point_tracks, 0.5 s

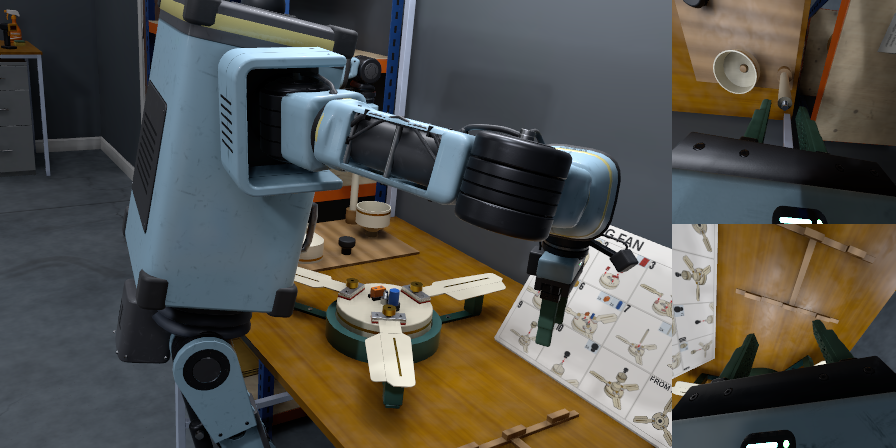R 319 151 1018, -6 94 34, -49 27 -83, 74. L 63 -220 1912, -7 94 34, -39 -34 86, 35. Base. Camera 668, 6 -94 -34
0: (563.5, 249.7, 0.978)
1: (556.4, 312.8, 1.057)
2: (542.2, 337.4, 0.979)
10: (361.1, 101.2, 1.872)
11: (353.5, 141.9, 1.936)
12: (361.8, 146.5, 1.889)
base: (0.000, 0.000, 0.000)

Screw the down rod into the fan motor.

0: (563.3, 249.5, 0.978)
1: (556.2, 312.6, 1.057)
2: (542.0, 337.2, 0.979)
10: (359.2, 115.7, 1.886)
11: (351.8, 155.7, 1.950)
12: (360.0, 160.6, 1.903)
